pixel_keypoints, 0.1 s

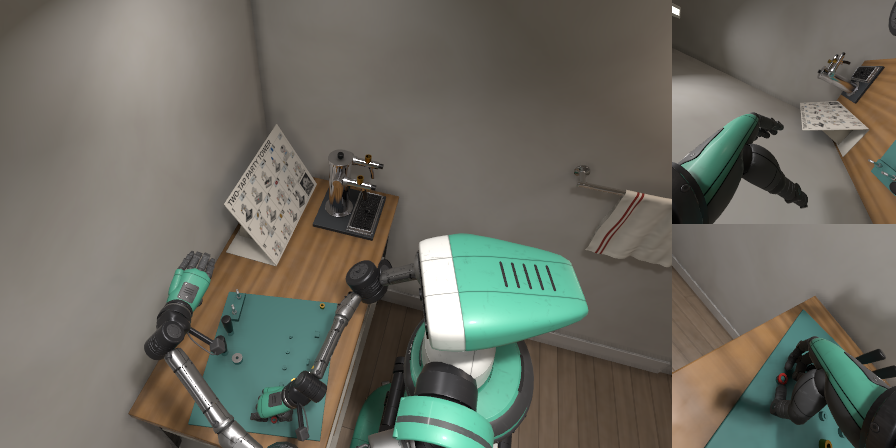R -168 531 1240, -2 64 76, -100 1 -3, 15, tips 17 26 106, 17 68 107, 6 43 74, -10 40 66, -21 39 59. L -325 140 1082, -26 3 97, -40 91 -13, 96, tips 15 12 123, 21 -106 124, 4 -106 125, -13 -107 122, -28 -104 102. Base. Camera 2084, 2 -65 -76

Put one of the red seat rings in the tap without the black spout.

R433767500442790500432790500t500505500i500495500m500500500r500500499l500500500 L361595500 B500500500
